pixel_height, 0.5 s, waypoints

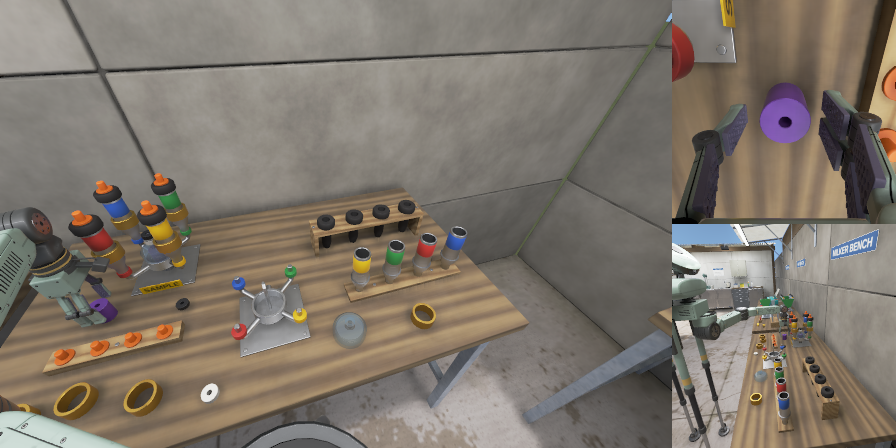R -578 552 351, 0 100 1, 29 1 -96, 66. Base. Head -17 40. Camera 598, 0 64 77, 100 0 0

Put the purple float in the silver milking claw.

R097304047500500500469 B500500500
